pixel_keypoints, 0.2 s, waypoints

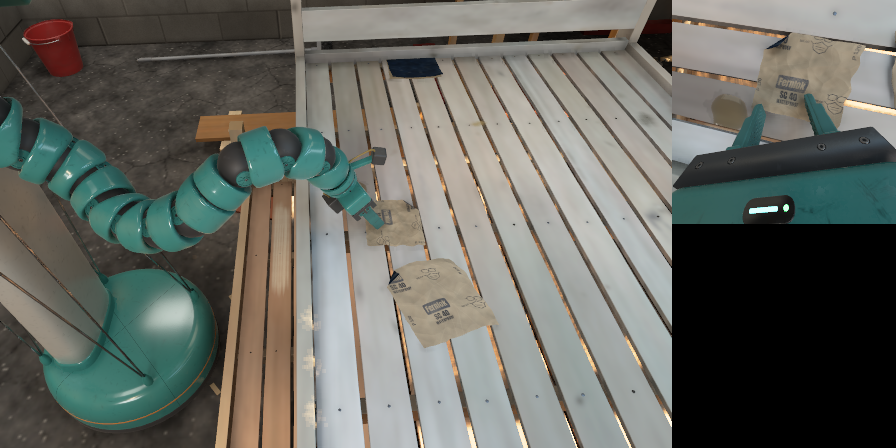R 66 -24 946, 47 42 78, 45 64 -62, 55. Camera 1144, -1 -68 -73

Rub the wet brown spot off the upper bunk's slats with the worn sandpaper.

R485437504505464503521496508
